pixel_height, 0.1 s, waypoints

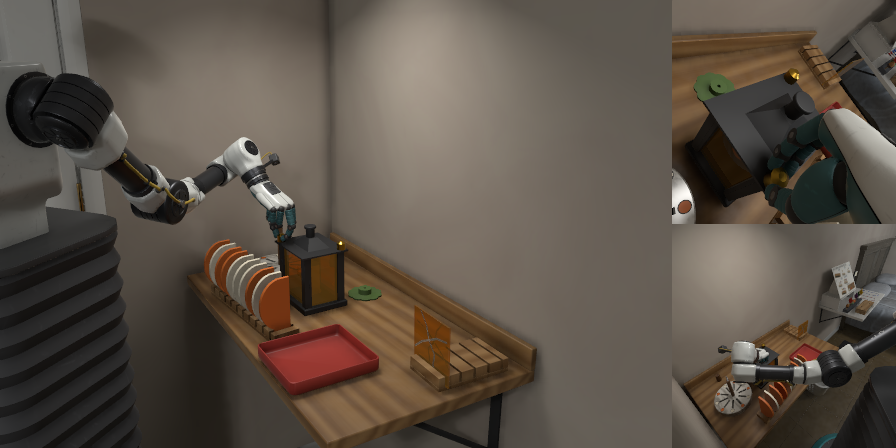R -145 495 1493, 0 100 0, 82 0 -57, 12, tips 16 32 124, 25 59 126, 6 61 125, -10 43 56, -22 42 51. Base. Camera 666, 0 30 95, 100 1 0

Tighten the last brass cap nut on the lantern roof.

R280233171500508500488t507526490i496484494m500489495r500500500l500500500 B500500501
